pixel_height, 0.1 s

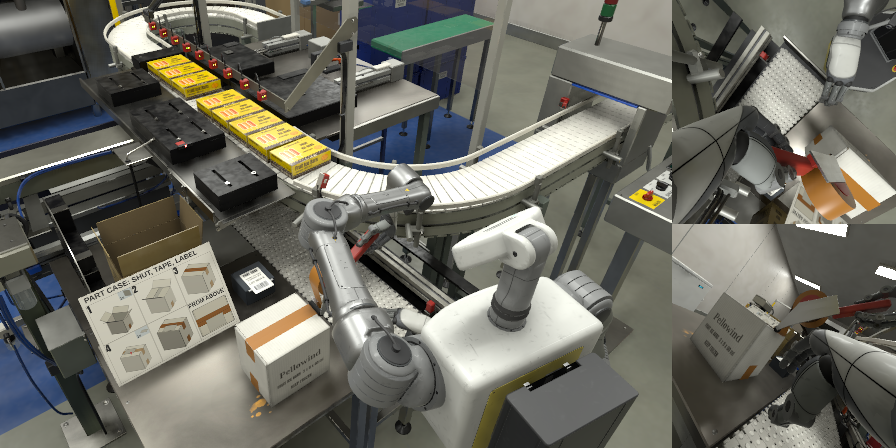R 164 1218 1002, -57 79 23, -73 -62 29, 59, tips 13 14 134, 25 88 135, 7 89 135, -11 89 132. L 93 980 1135, -78 53 -34, -43 -84 -34, 16, tips 16 -32 134, 24 -64 135, 7 -65 134, -11 -57 129. Base. Camera 1362, 1 62 78, 100 -1 0

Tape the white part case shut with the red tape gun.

R384334144500500500499t500500500i500499500m500500500 L366245376500500501485t493465486i498517494m500509497r500500500 B500500500
